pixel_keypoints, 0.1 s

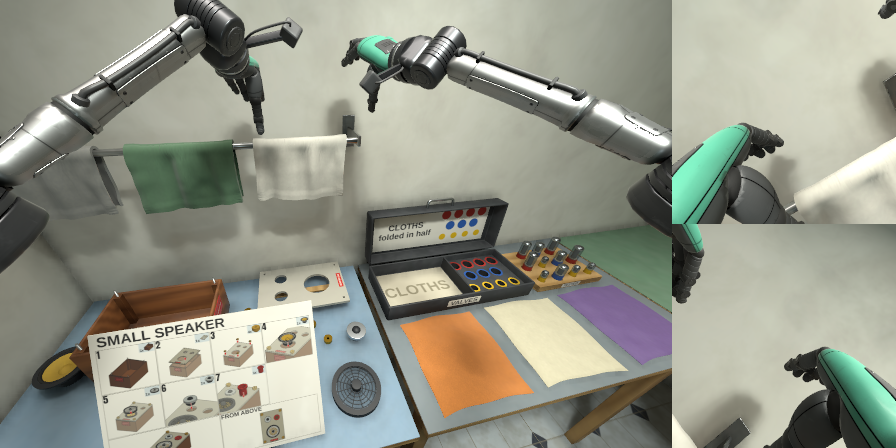R 53 -314 561, -19 9 98, -48 -88 -1, 96, tips 15 -12 123, 21 106 124, 4 106 125, -13 107 122, -28 104 102. L -166 -244 542, -1 54 84, 19 83 -53, 96, tips 15 12 123, 21 -106 124, 4 -106 125, -13 -107 122, -28 -104 102. Base. Head -9 32. Camera 693, 0 -85 -53

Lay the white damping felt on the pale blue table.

R537243535524347492507285536t500500500r500500500l500500500 L406237499i500500500m500500500 B500500500
